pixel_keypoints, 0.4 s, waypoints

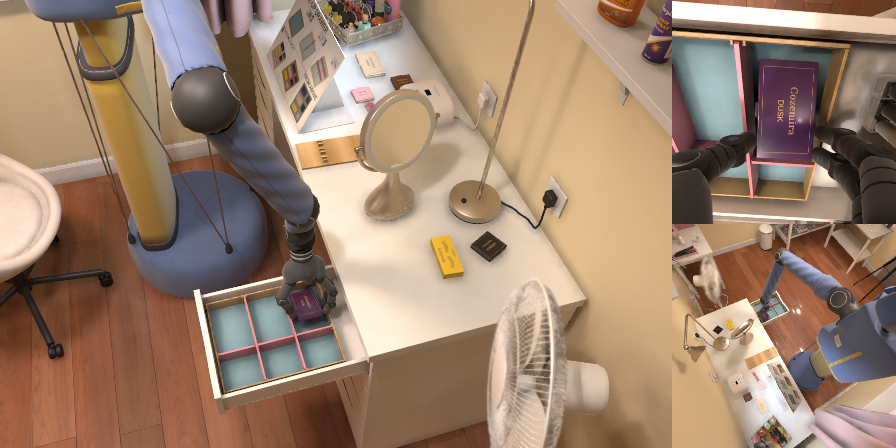R -75 226 1740, 6 81 58, 95 -21 21, 67, tips 0 -44 176, 15 46 178, -15 46 178. Base. Camera 1558, 2 -63 -77

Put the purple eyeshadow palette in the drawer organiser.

R467573501454630501488618502t500493501i500503499m500502500 B500500500
